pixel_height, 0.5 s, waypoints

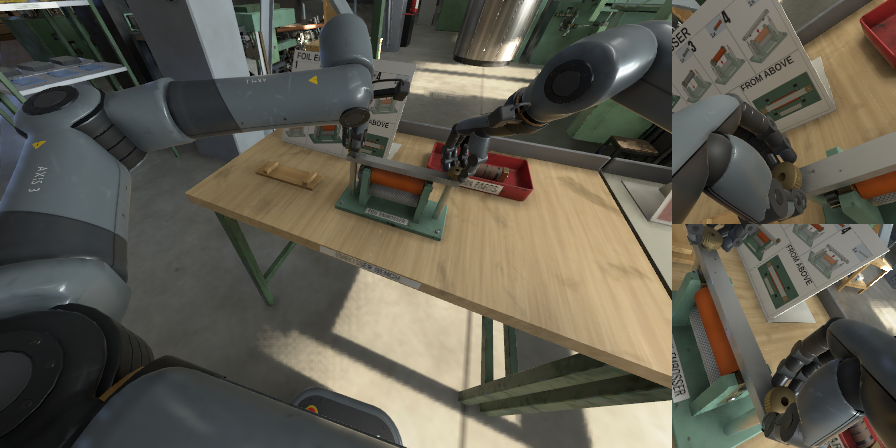R 251 265 400, 1 100 0, -23 0 97, 25, tips 17 26 124, 25 66 125, 6 68 125, -14 64 121. L 49 265 495, 0 100 0, -19 0 -98, 27, tips 17 -25 124, 25 -67 125, 6 -70 125, -14 -63 121. Base. Camera 424, 0 73 68, 100 0 0

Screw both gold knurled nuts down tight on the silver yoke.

R455169158500518500483t503524492i499485495m500490497r500496500 L355146158500518500480t504465486i498522492m500515496r500503500 B500500500
